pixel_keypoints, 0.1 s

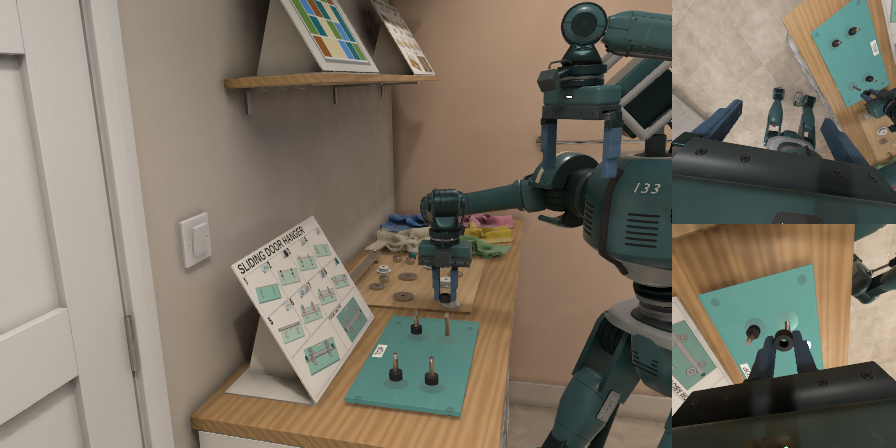R 245 159 1287, 5 98 22, 95 2 -32, 24. L 377 -91 899, 5 97 23, -40 -19 90, 110. Base. Camera 570, -5 -97 -23

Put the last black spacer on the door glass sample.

R607529499600607498616607500 L742295500 B500500500
